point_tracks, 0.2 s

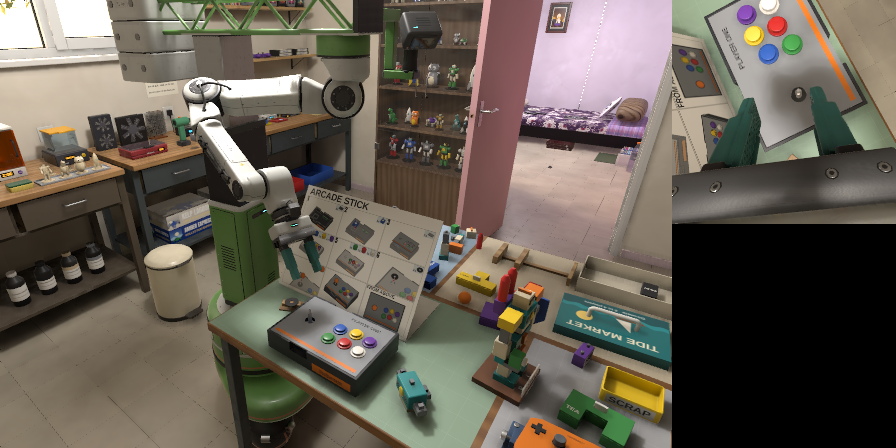R -70 109 972, 35 93 -11, -82 25 -52, 48. Base. Camera 686, -1 -90 -43
0: (287.7, 222.2, 0.985)
1: (317.3, 265.2, 0.990)
2: (292.5, 274.2, 0.954)
base: (0.000, 0.000, 0.000)

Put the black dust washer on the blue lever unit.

0: (278.5, 218.9, 1.021)
1: (308.0, 259.2, 1.036)
2: (285.3, 268.9, 0.996)
